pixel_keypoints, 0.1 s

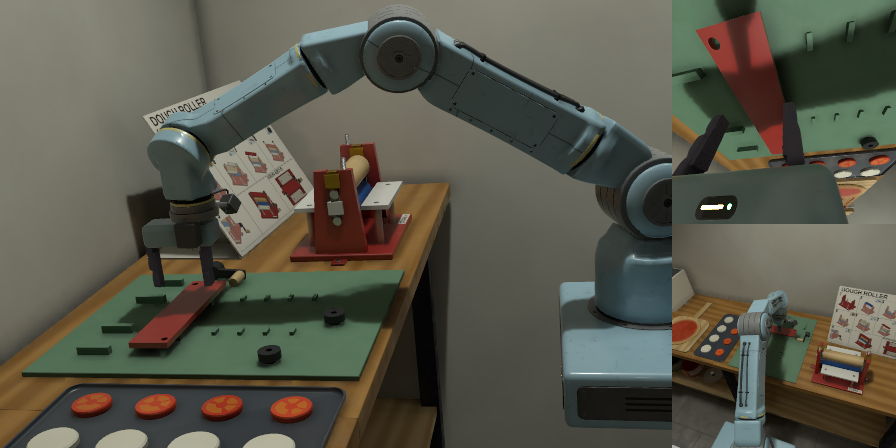R -192 77 1229, 10 95 29, 97 -3 -24, 68. Base. Camera 469, -11 -95 -29

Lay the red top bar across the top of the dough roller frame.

R356463500341581500398580500 B500500500
